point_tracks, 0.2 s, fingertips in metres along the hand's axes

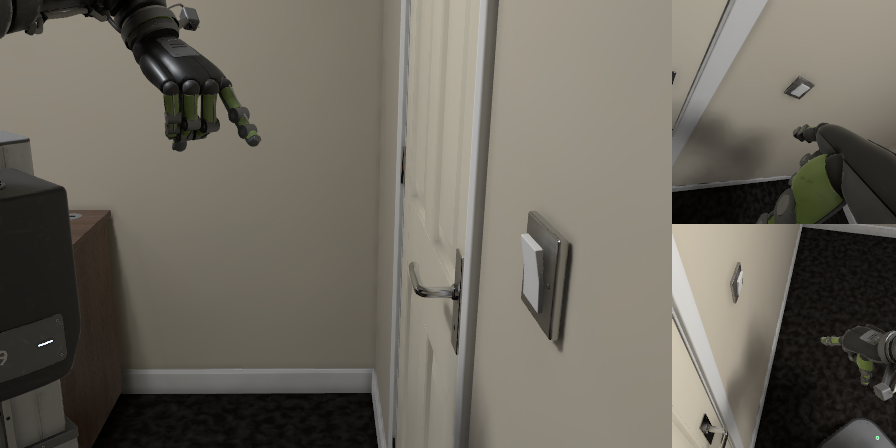R -149 -93 800, 3 96 28, 74 17 -65, 65, tips 16 -2 113, 27 120 98, 6 38 90, -11 37 95, -24 41 90. Camera 1404, 0 -96 -29
0: (196.5, 34.7, 0.767)
1: (183.3, 139.3, 0.828)
2: (229.1, 146.1, 0.773)
3 thumb: (0.016, -0.002, 0.113)
4 index: (0.027, 0.120, 0.098)
5 middle: (0.006, 0.038, 0.090)
6 ring: (-0.011, 0.037, 0.095)
7 little: (-0.024, 0.041, 0.090)

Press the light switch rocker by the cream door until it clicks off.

0: (200.8, 53.8, 0.731)
1: (192.5, 165.1, 0.787)
2: (246.2, 166.4, 0.735)
4 index: (0.028, 0.123, 0.096)
5 middle: (0.006, 0.037, 0.086)
6 ring: (-0.011, 0.035, 0.090)
7 little: (-0.023, 0.039, 0.087)
